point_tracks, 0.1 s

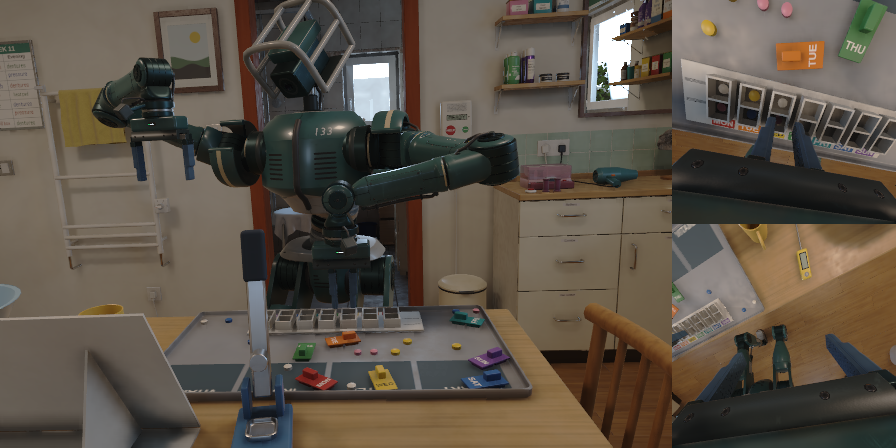R -365 -105 1041, 5 98 19, -96 -1 30, 110. L 16 154 967, 5 98 19, -100 4 7, 24. Base. Camera 1191, -5 -98 -19
0: (157.6, 116.6, 1.018)
1: (190.7, 173.3, 1.022)
2: (139.0, 174.5, 1.060)
10: (340.0, 241.6, 0.944)
11: (331.9, 300.6, 0.968)
12: (354.1, 300.0, 0.965)
base: (0.000, 0.000, 0.000)

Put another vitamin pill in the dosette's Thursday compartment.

0: (157.4, 116.7, 1.018)
1: (190.5, 173.4, 1.022)
2: (138.8, 174.7, 1.060)
10: (319.0, 237.5, 0.927)
11: (311.3, 297.8, 0.951)
12: (333.9, 296.9, 0.949)
